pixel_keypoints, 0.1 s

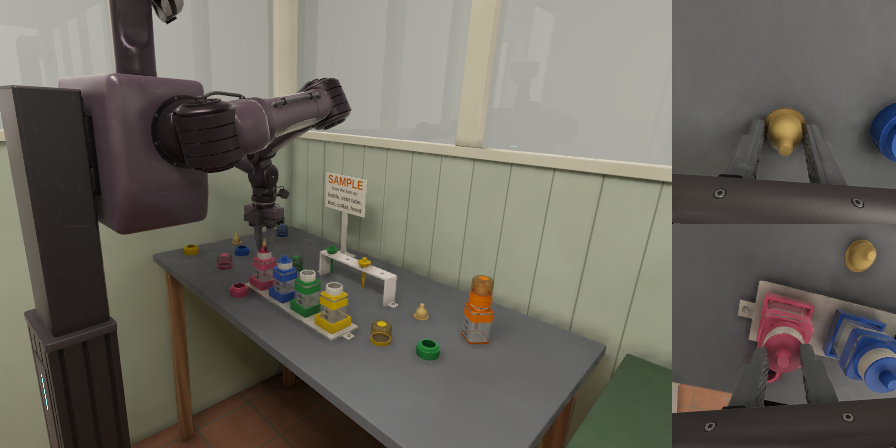R -209 65 1163, -4 96 27, 88 16 -45, 28. L -274 73 1534, -4 96 27, -73 16 -67, 34. Base. Camera 518, 4 -96 -27

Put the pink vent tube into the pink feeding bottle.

R428472500422529500435534500 L428482500423529502433526497 B500500500
